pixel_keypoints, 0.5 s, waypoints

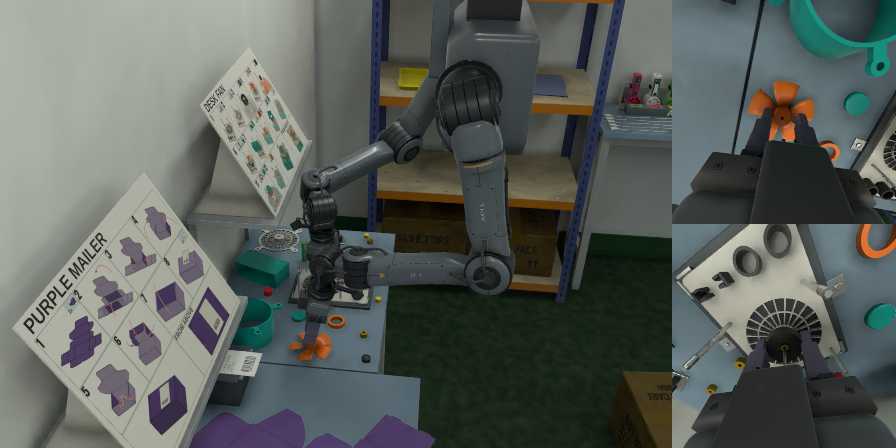R -36 142 1903, 0 86 51, -44 46 -77, 46. L -61 264 1690, -21 84 51, 3 -51 86, 35. Base. Camera 1134, 0 -86 -51

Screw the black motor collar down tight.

R485520500495572493476580507 B500500500
